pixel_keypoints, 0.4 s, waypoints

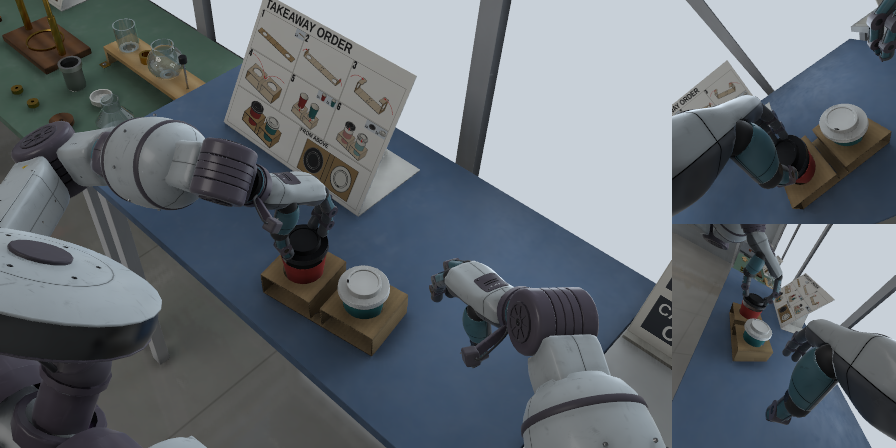R 185 151 1115, -6 55 83, -33 -80 50, 94, tips 21 1 153, 30 115 154, 6 115 155. L -55 23 1250, 3 66 75, -71 54 -45, 53, tips 22 -22 154, 30 -95 154, 5 -96 154. Base. Camera 1067, 0 -68 -73

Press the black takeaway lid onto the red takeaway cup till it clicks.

R637590500636696500605599500t500500500i500500500m500500500 L462456510455542512479514507t500494499i500502500m500503499 B500500500
